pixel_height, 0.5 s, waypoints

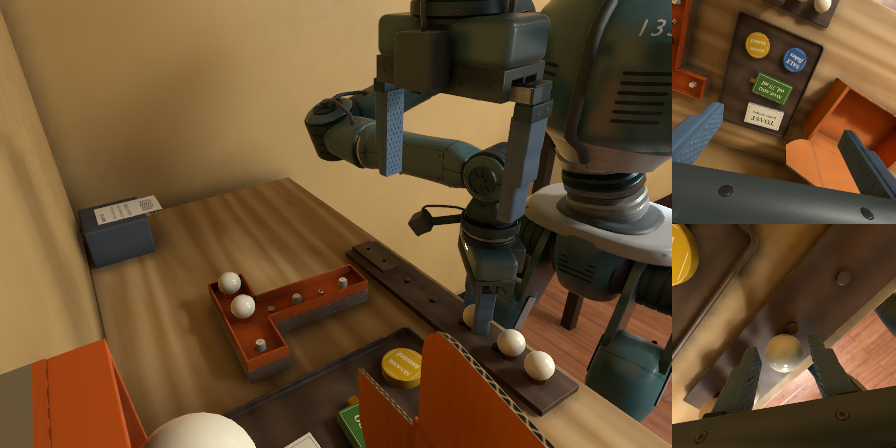R 178 412 490, -1 100 1, 6 -1 100, 46. L 81 144 336, 0 100 0, 63 0 -78, 110. Base. Camera 452, -2 48 88, 100 4 0

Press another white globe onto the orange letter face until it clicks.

R475310042499500499455 L443179307 B499500500
